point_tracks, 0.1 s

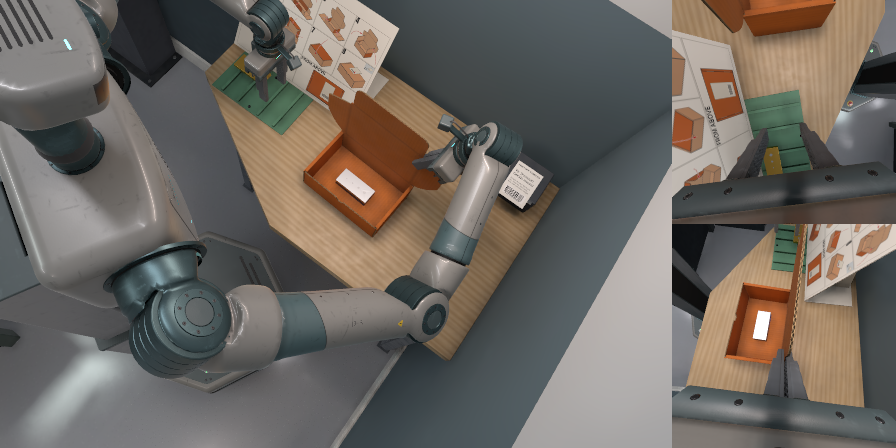R 197 -144 1152, -39 1 92, 63 -72 28, 2. L -163 -354 1278, -8 30 95, -62 73 -28, 58. Base. Camera 2099, 8 -29 -95
0: (450.6, 154.4, 1.042)
1: (416.5, 164.7, 1.149)
2: (422.0, 158.2, 1.156)
10: (269.7, 57.9, 1.164)
11: (261.8, 96.3, 1.267)
12: (281.6, 76.5, 1.289)
base: (0.000, 0.000, 0.000)

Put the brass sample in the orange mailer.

0: (450.6, 154.4, 1.042)
1: (416.6, 164.3, 1.149)
2: (421.6, 158.5, 1.155)
10: (255.2, 36.3, 1.186)
11: (248.6, 75.8, 1.289)
12: (268.2, 56.7, 1.311)
